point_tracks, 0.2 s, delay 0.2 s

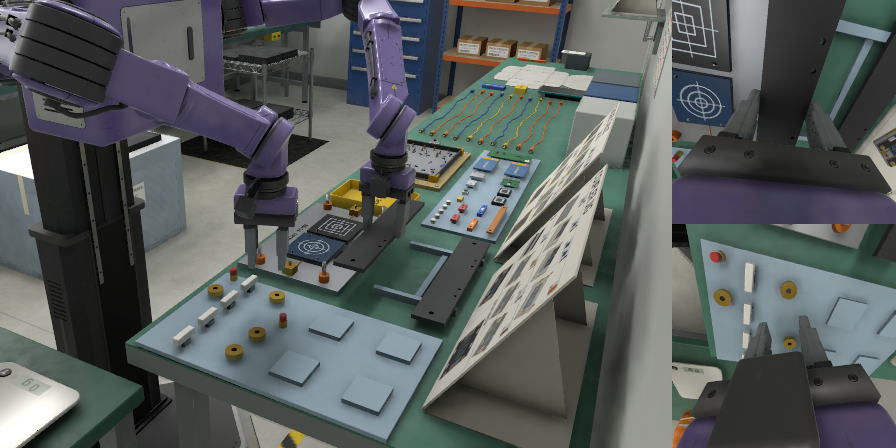R -113 58 1000, -4 90 43, 100 6 -3, 38. L 93 5 1182, -3 90 43, 90 21 -38, 58. Base. Camera 597, 4 -90 -44
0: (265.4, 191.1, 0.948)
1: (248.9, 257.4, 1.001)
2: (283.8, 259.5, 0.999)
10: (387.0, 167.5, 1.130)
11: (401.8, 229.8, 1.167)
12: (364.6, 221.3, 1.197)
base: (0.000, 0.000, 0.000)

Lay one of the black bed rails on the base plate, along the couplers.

0: (265.4, 190.9, 0.948)
1: (248.8, 257.2, 1.001)
2: (283.8, 259.4, 0.999)
10: (360.4, 164.0, 1.159)
11: (372.6, 224.4, 1.198)
12: (341.9, 217.1, 1.224)
